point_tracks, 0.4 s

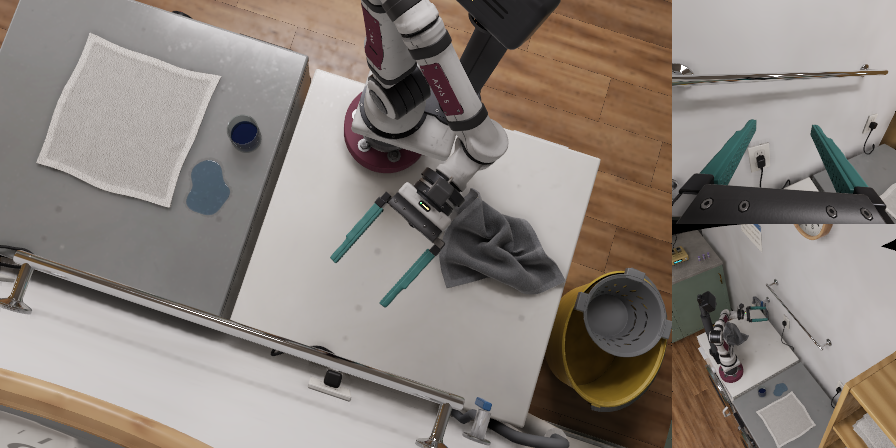R 38 73 1021, -66 75 4, -74 -66 15, 80. Camera 1441, 0 -12 -99
0: (420.2, 210.5, 1.016)
1: (389.2, 300.0, 1.013)
2: (335.6, 251.4, 1.028)

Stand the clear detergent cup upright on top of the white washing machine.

0: (391.9, 222.7, 1.045)
1: (338.1, 296.5, 1.054)
2: (303.5, 236.6, 1.070)
